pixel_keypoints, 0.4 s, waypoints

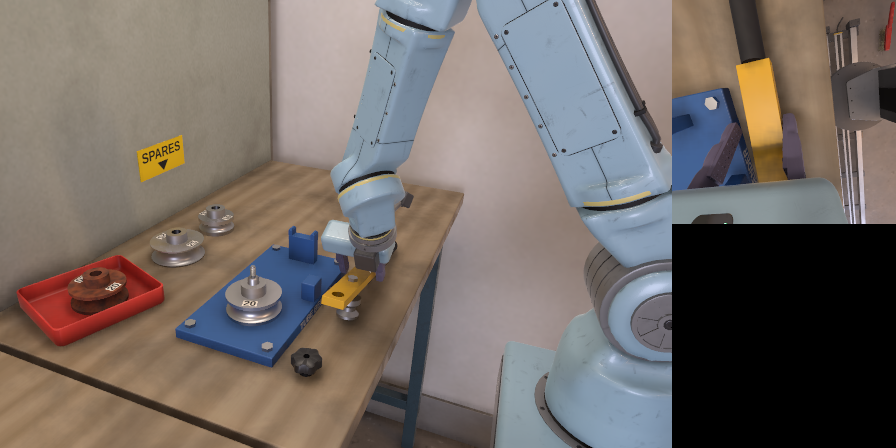R 65 77 807, 12 67 74, 93 18 -32, 50. Base. Camera 446, 4 -91 -42

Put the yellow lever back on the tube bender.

R534495501530568493548574509 B500500500
